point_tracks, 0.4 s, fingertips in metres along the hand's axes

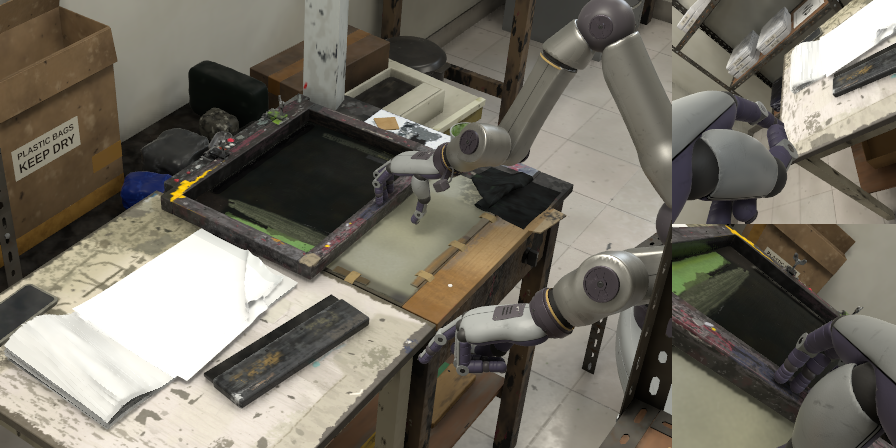R 121 -34 2172, -17 73 66, -80 -50 34, 64, tips 17 11 137, 26 90 138, 6 92 138, -16 93 134. L 185 209 1507, -20 84 51, 94 31 -13, 0, tips 36 -86 104, 29 -124 133, 6 -28 83, -11 -25 77. Camera 1321, 4 -80 -60
0: (411.0, 157.9, 2.092)
1: (415.2, 216.1, 2.157)
2: (380.1, 194.7, 2.186)
3 thumb: (0.017, 0.011, 0.137)
4 index: (0.026, 0.090, 0.138)
5 middle: (0.006, 0.092, 0.138)
6 ring: (-0.016, 0.093, 0.134)
10: (496.9, 307.6, 1.446)
11: (479.7, 381.1, 1.506)
12: (465.4, 376.3, 1.508)
13 thumb: (0.036, -0.086, 0.104)
14 index: (0.029, -0.124, 0.133)
15 middle: (0.006, -0.028, 0.083)
16 ring: (-0.011, -0.025, 0.077)

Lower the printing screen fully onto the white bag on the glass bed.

0: (410.2, 163.8, 2.100)
1: (415.4, 221.8, 2.164)
2: (380.2, 200.9, 2.193)
4 index: (0.026, 0.092, 0.138)
5 middle: (0.005, 0.091, 0.138)
10: (497.0, 307.5, 1.446)
11: (479.7, 381.0, 1.506)
12: (465.5, 376.2, 1.508)
13 thumb: (0.037, -0.086, 0.104)
14 index: (0.029, -0.123, 0.133)
15 middle: (0.005, -0.027, 0.083)
